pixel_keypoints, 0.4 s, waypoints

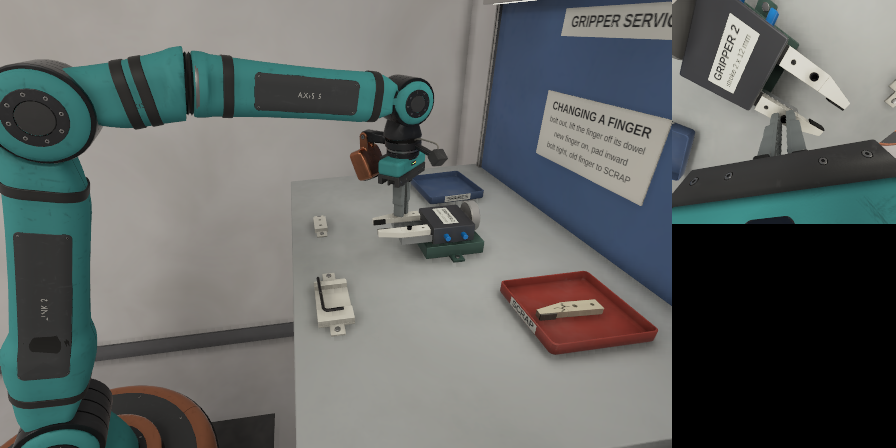R 138 -31 790, 5 88 47, -61 40 -68, 9. Base. Camera 1291, -6 -88 -47

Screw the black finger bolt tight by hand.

R565395498569477485559476514 B500500500
